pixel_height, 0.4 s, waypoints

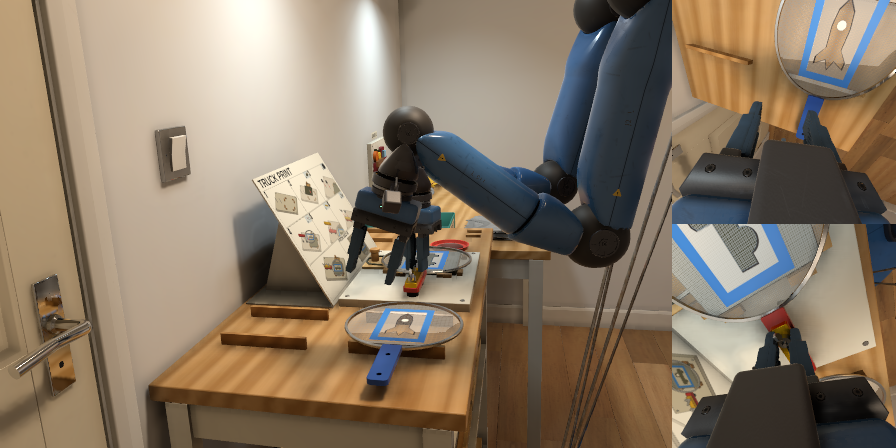R 144 380 1206, 0 100 0, 83 0 -55, 17. L 37 292 913, -29 96 3, 92 29 -28, 54. Base. Camera 443, -1 23 97, 100 6 0

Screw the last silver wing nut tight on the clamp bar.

R415263062500505500528 L370269151 B500500500
